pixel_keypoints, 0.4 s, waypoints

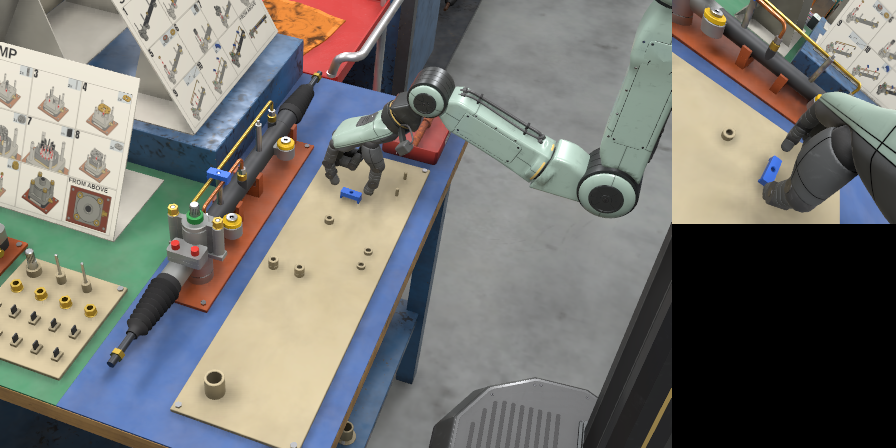R 31 -81 1691, -5 74 68, -93 -28 23, 30, tips 19 22 149, 19 91 150, 8 52 89, -13 49 80. Camera 2034, 5 -73 -68

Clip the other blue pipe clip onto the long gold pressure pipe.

R518375508528455508501443509t500499500i500500500m500500500r500500500
